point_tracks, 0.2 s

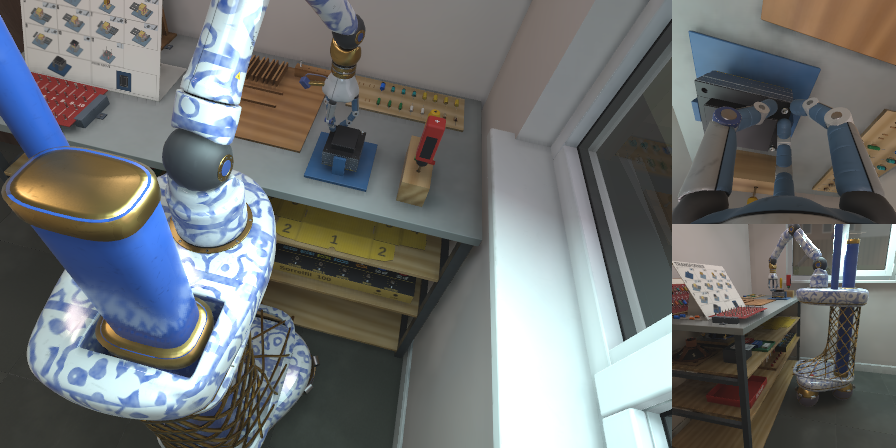R 1 -272 1089, -11 62 78, 47 -66 59, 18, tips 0 -18 147, 15 8 147, -15 9 147. Base. Camera 1628, 10 -62 -78
0: (340.6, 82.4, 0.995)
1: (331.9, 125.6, 1.078)
2: (338.5, 118.3, 1.100)
3: (0.000, -0.018, 0.147)
4: (0.015, 0.008, 0.147)
5: (-0.015, 0.009, 0.147)
base: (0.000, 0.000, 0.000)

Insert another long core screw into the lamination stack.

0: (340.8, 80.2, 0.991)
1: (332.1, 123.9, 1.073)
2: (338.8, 116.5, 1.096)
3: (0.000, -0.017, 0.147)
4: (0.014, 0.008, 0.147)
